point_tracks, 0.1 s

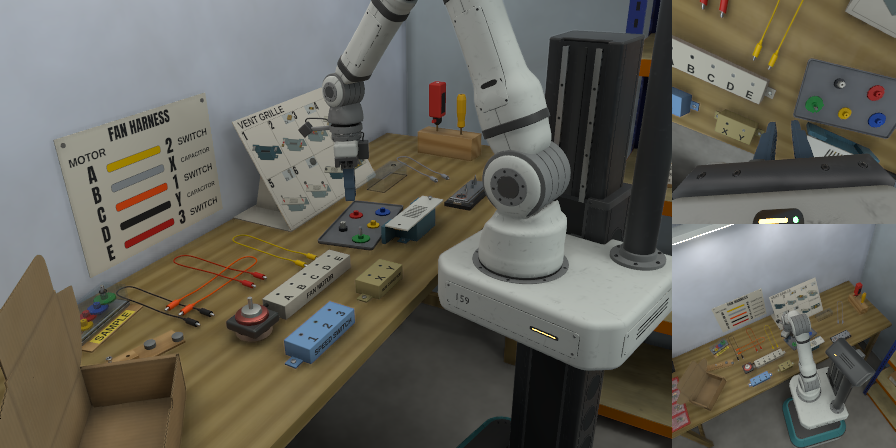R 32 -67 1328, 7 94 34, 9 -35 93, 20. Base. Camera 650, -6 -90 -42
0: (345.7, 137.9, 1.287)
1: (348.9, 195.0, 1.310)
2: (350.1, 189.4, 1.347)
base: (0.000, 0.000, 0.000)

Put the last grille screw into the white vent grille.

0: (319.4, 145.3, 1.248)
1: (322.5, 204.3, 1.267)
2: (321.7, 199.0, 1.305)
base: (0.000, 0.000, 0.001)
